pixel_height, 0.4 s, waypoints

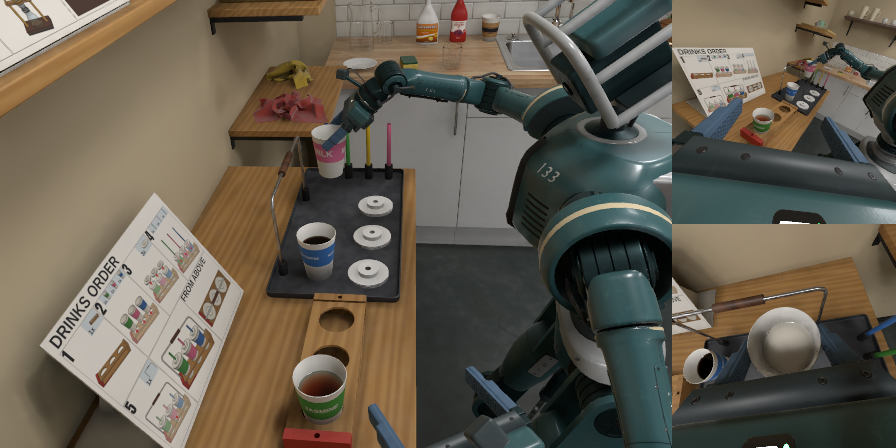R -46 586 1239, -72 70 5, 7 0 100, 86. L 75 497 383, -37 16 91, 92 0 38, 110. Base. Camera 827, -3 57 82, 100 5 0

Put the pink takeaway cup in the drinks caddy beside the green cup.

R327155260500477500494 L427398329 B500500500
